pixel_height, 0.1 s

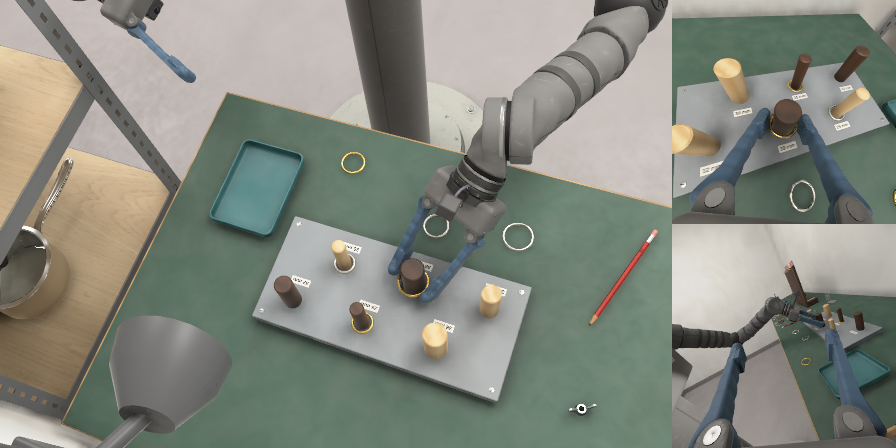R -305 812 673, 85 7 -53, -52 28 -81, 124. L -36 991 351, -53 67 -52, -70 0 71, 45. Camera 1036, -14 90 40, 99 15 0

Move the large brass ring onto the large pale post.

R208030224 L413267087499500500494
